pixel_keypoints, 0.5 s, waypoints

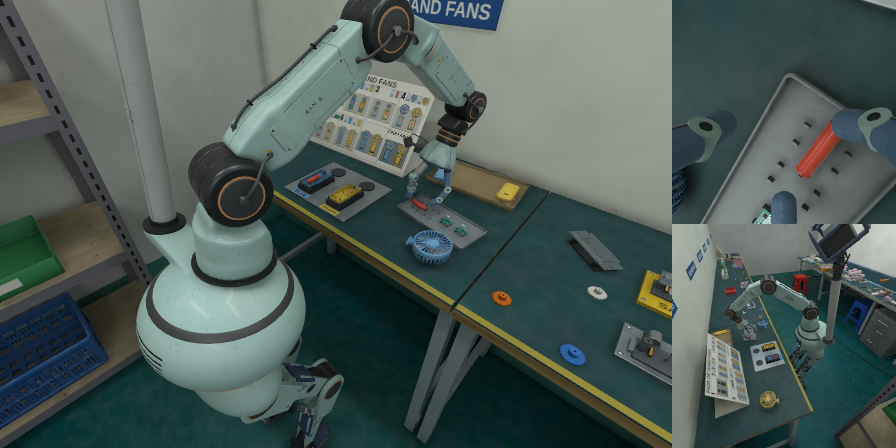R 229 -82 925, -36 85 38, 73 1 68, 67, tips 0 -41 147, 36 21 147, -36 21 147. Base. Camera 572, 0 -78 -63

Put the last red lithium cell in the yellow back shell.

R600404514570462511590465516t500500500i500500499m500501500 B500500500
